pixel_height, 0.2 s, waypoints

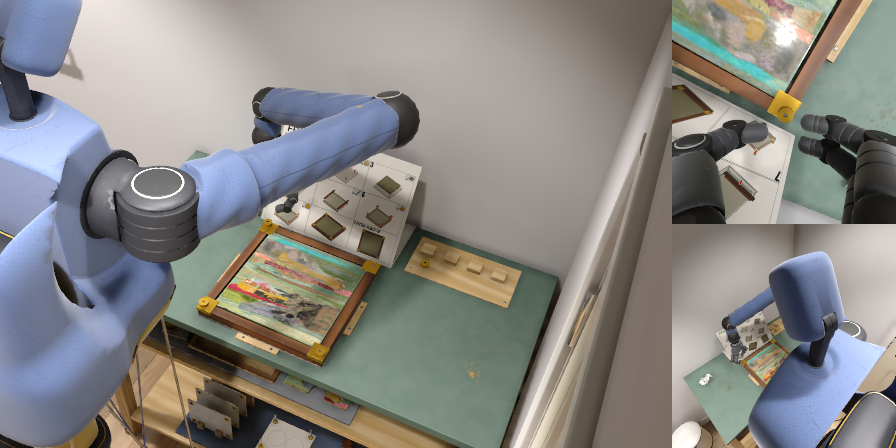R -121 1479 1564, 0 100 0, -100 0 0, 36, tips 0 -30 159, 15 28 160, -15 29 160. Base. Camera 1571, 3 70 72, 100 -5 0

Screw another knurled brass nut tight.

R267212076499481501501t500500500i500500500m500500500
